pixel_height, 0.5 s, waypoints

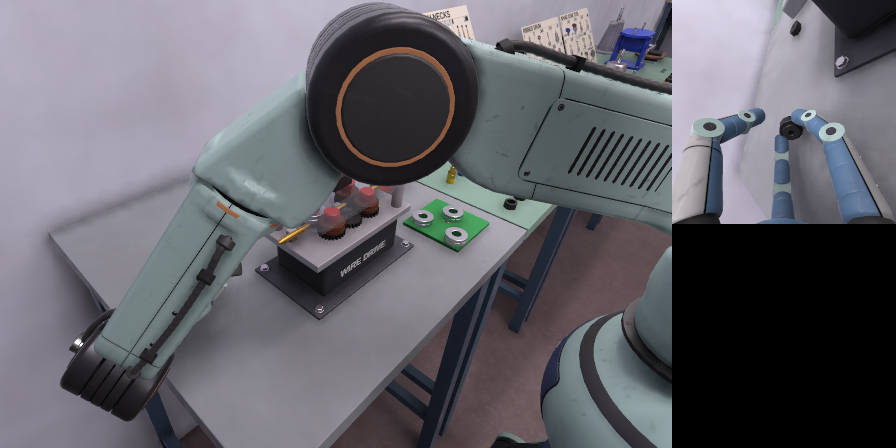R -197 427 478, 0 31 95, -1 95 -31, 34, tips 0 -33 147, 19 8 152, -20 7 152. Base. Camera 467, 2 59 81, 100 -3 0

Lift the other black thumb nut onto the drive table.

R199265034500500500486t500500500i486496495m514498496 B500500500
